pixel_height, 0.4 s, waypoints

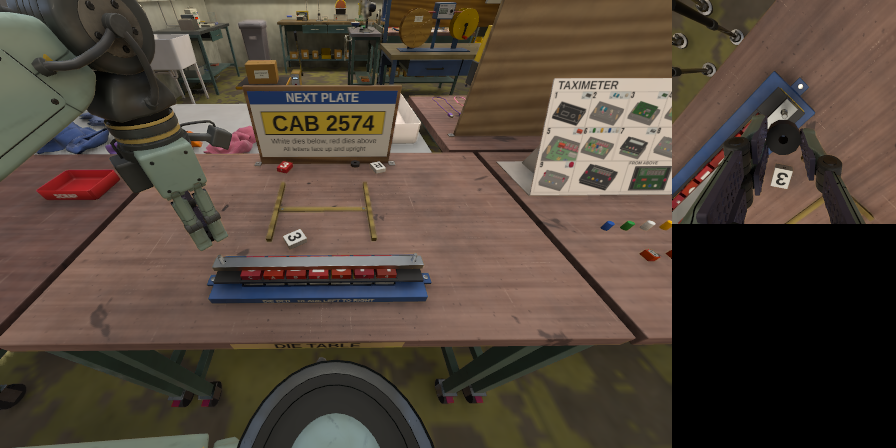R -210 263 256, 0 100 0, -71 0 70, 30. Base. Head 0 45. Camera 420, 0 71 71, 100 0 0

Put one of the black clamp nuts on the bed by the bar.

R207233140500500500491 B500500500
